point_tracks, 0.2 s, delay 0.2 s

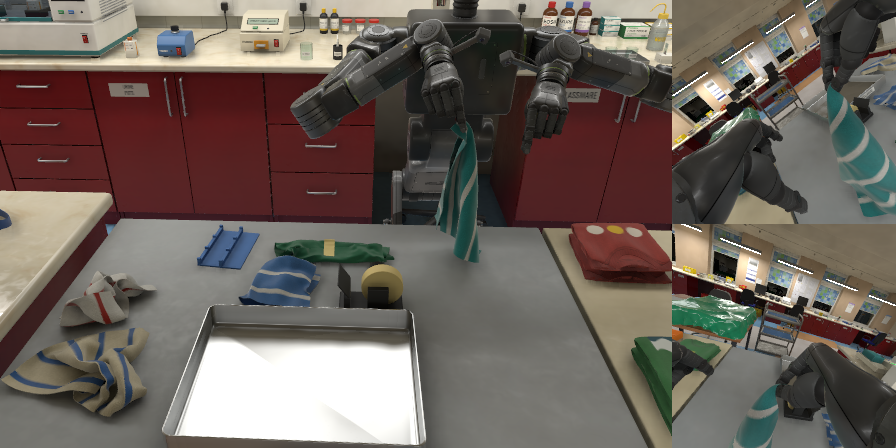R 247 -194 1125, 28 96 5, -28 13 -95, 0, tips 15 42 125, 18 53 126, 7 45 63, -10 43 56, -22 42 51. L 387 -157 1155, -21 95 22, 27 -16 95, 63, tips 15 7 124, 15 -100 126, 6 -43 75, -10 -40 66, -21 -39 60. Base. Camera 1520, 0 -86 -51
0: (443.9, 65.7, 1.119)
1: (460.5, 125.0, 1.134)
2: (459.8, 124.6, 1.115)
3: (0.015, 0.042, 0.125)
4: (0.018, 0.053, 0.126)
5: (0.007, 0.045, 0.063)
6: (-0.010, 0.043, 0.056)
7: (-0.022, 0.042, 0.051)
10: (543.0, 85.9, 1.128)
11: (524.7, 144.7, 1.194)
12: (526.6, 146.2, 1.115)
13: (0.015, 0.007, 0.124)
14: (0.015, -0.100, 0.126)
15: (0.006, -0.043, 0.075)
16: (-0.010, -0.040, 0.066)
17: (-0.021, -0.039, 0.060)
base: (0.000, 0.000, 0.000)

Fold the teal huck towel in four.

0: (453.6, 53.3, 1.109)
1: (463.2, 114.9, 1.119)
2: (461.7, 113.6, 1.101)
3: (0.017, 0.058, 0.119)
4: (0.020, 0.036, 0.119)
6: (-0.011, 0.042, 0.056)
10: (555.7, 92.2, 1.137)
11: (528.4, 147.9, 1.203)
12: (534.9, 150.6, 1.128)
13: (0.015, 0.003, 0.125)
14: (0.015, -0.096, 0.126)
15: (0.006, -0.044, 0.074)
16: (-0.010, -0.040, 0.065)
17: (-0.021, -0.039, 0.058)
